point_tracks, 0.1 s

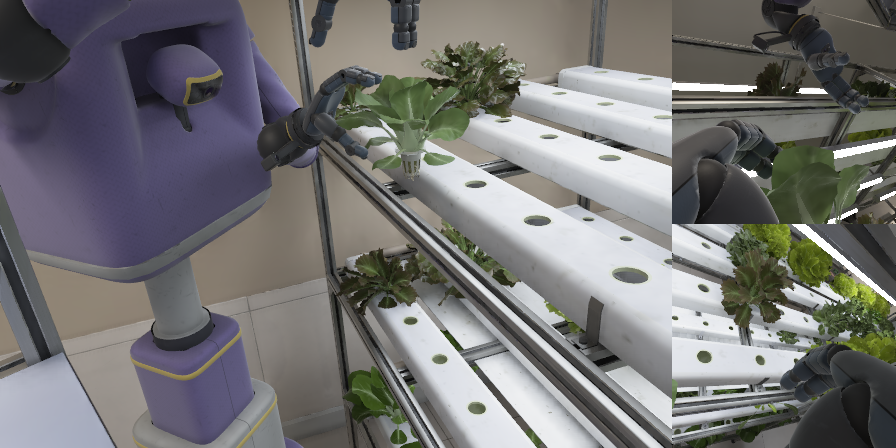R 24 -196 556, 5 92 40, 86 16 -49, 83, tips 17 -11 104, 26 92 107, 7 92 107. L 42 -155 759, 82 33 -47, -6 86 50, 83, tips 18 17 101, 26 -91 107, 7 -91 107. Camera 1565, -11 -91 -41
0: (354.4, -99.9, 0.508)
1: (316.6, 34.3, 0.581)
2: (403.9, 33.6, 0.531)
3: (0.017, -0.011, 0.104)
4: (0.026, 0.092, 0.107)
5: (0.007, 0.092, 0.107)
10: (298.3, 95.4, 0.816)
11: (362.0, 147.5, 0.785)
12: (368.1, 77.4, 0.733)
13: (0.018, 0.017, 0.101)
14: (0.026, -0.091, 0.107)
15: (0.007, -0.091, 0.107)

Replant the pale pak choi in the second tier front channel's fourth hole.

0: (354.9, -100.2, 0.508)
1: (317.0, 34.0, 0.581)
2: (404.4, 33.4, 0.531)
10: (276.0, 110.7, 0.836)
11: (332.6, 162.8, 0.796)
12: (335.7, 98.9, 0.746)
13: (0.017, 0.012, 0.102)
14: (0.026, -0.084, 0.108)
15: (0.007, -0.088, 0.107)
